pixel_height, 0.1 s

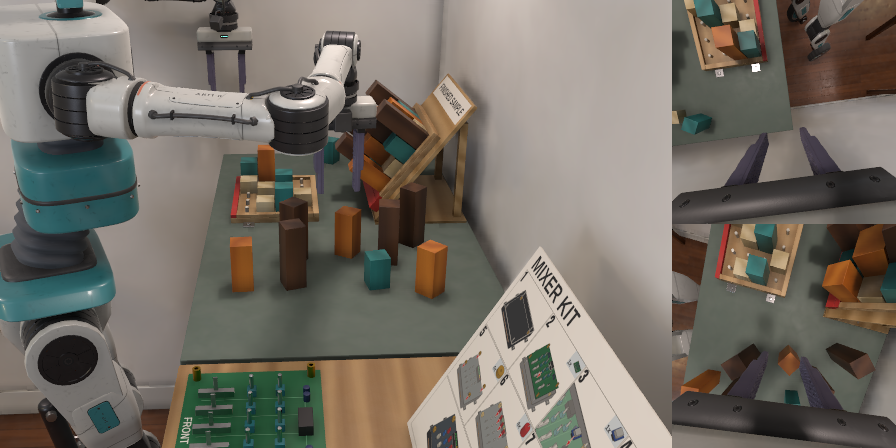R 7 538 1352, 0 100 5, 99 0 17, 58. L -265 508 1867, 0 100 0, -100 0 -7, 58. Camera 675, 0 42 91, 100 -1 0

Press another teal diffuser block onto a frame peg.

R349190142498497500500 L227095167500500500500
